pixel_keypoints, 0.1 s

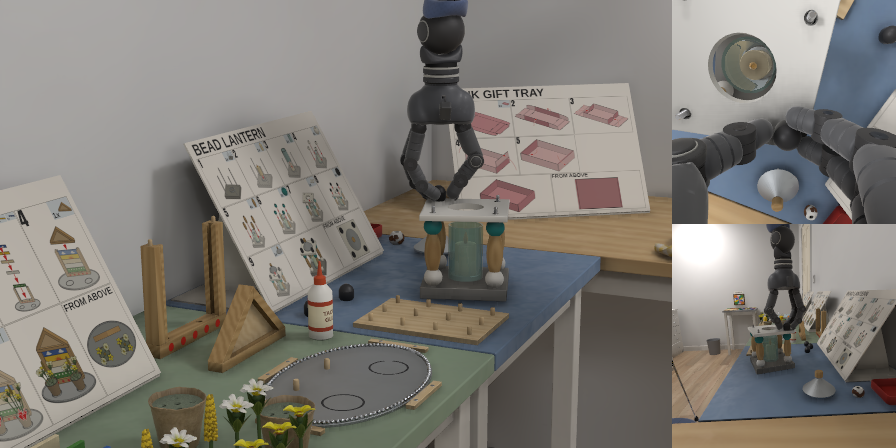R 177 -61 1895, 2 97 22, -100 0 6, 16, tips 0 -22 175, 15 11 175, -15 23 178. Base. Camera 538, -2 -97 -23

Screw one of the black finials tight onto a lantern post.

R603340501619445500586445501t500493501i500523503m500505500 B500500500
